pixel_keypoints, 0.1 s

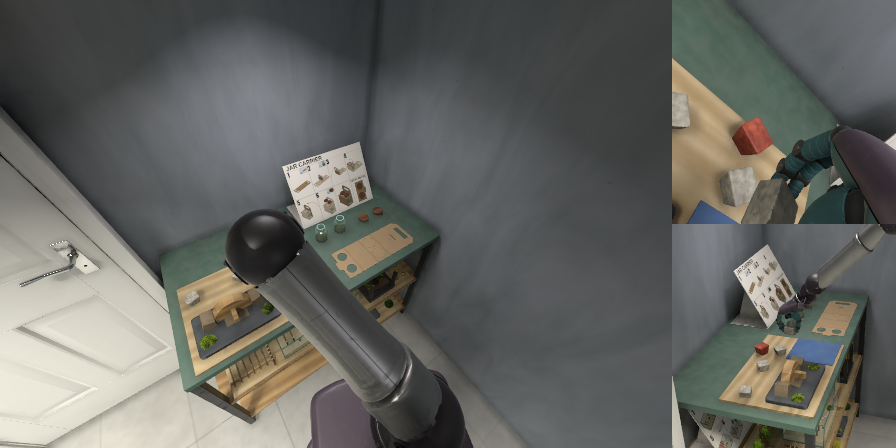R -235 118 874, 16 64 75, -50 -60 62, 35, tips 16 20 124, 24 70 125, 7 70 125, -10 41 58, -21 40 53. Camera 840, 0 -71 -71

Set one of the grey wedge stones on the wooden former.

R420521468429563467425550457t501516497i499493498m499491497r500501499l500501498
